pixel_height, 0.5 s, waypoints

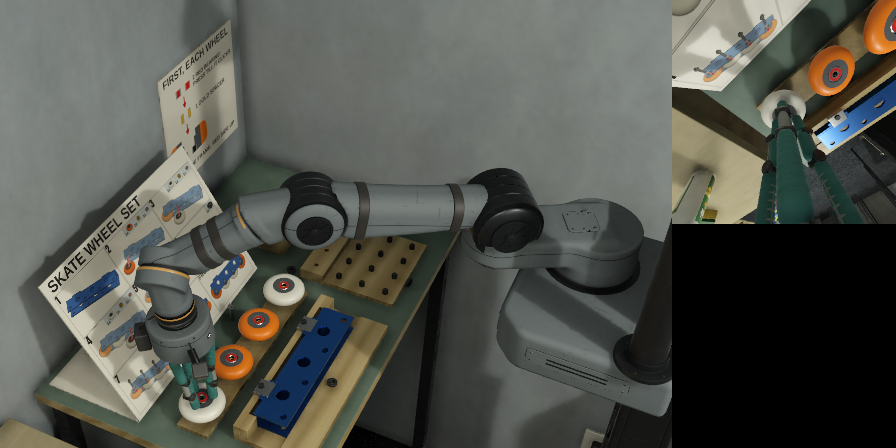R -215 1239 984, 9 100 3, 37 -6 92, 26. Base. Camera 1304, 1 66 75, 100 -1 0

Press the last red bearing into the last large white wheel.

R200391069497500510485 B500500500
